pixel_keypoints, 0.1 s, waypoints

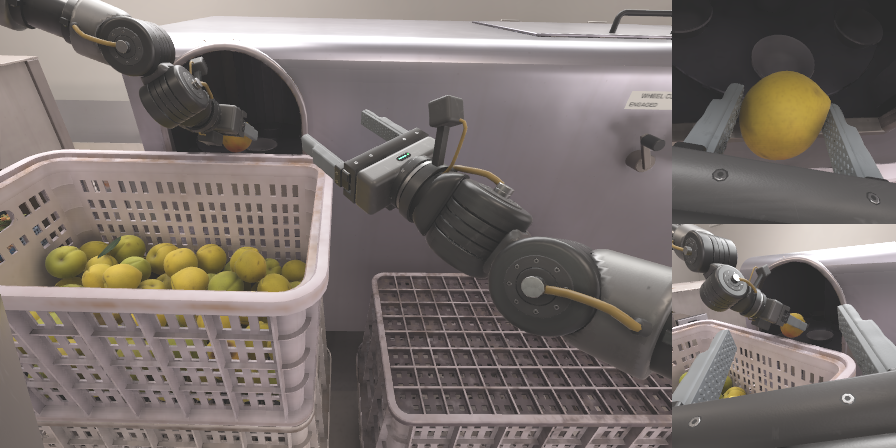R 7 -117 445, -61 -58 54, 79 -45 42, 85. L -212 -194 744, 18 1 98, 97 14 -18, 65. Camera 1214, 2 -83 -55

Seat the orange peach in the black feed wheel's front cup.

R571435501471385501535343501 L385335580427363569396358567
